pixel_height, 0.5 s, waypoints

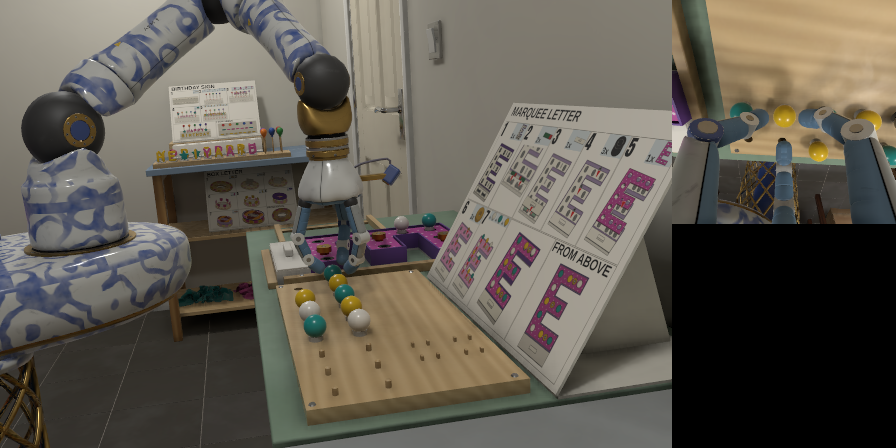R -17 253 915, 1 100 1, -29 1 -96, 35, tips 0 -26 146, 22 13 146, -22 13 146. Base. Camera 304, -2 21 98, 100 7 0

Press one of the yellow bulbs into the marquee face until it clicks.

R337273031499500500496t500503500i498499500m503499500
